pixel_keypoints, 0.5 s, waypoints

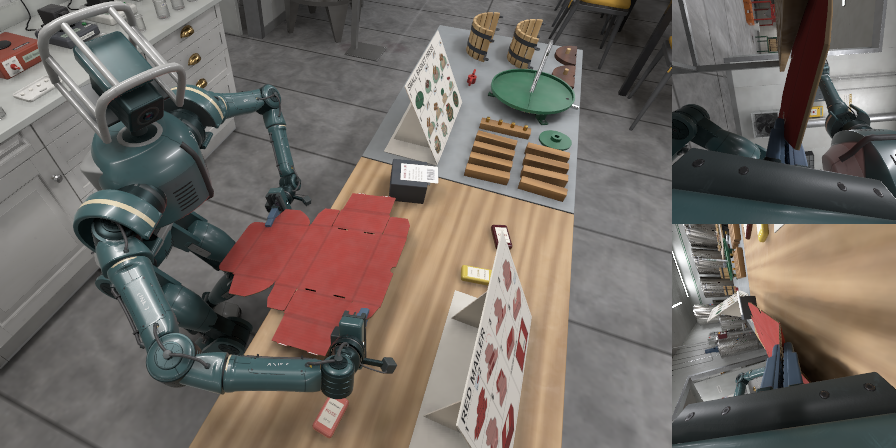R 64 209 943, 30 -35 89, 4 93 36, 3. L -208 4 1289, -23 69 -68, -26 -72 -64, 2. Base. Camera 1706, 0 -66 -75

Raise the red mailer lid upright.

R510682508527627505530643504 L442440458429478460430483457 B500500500
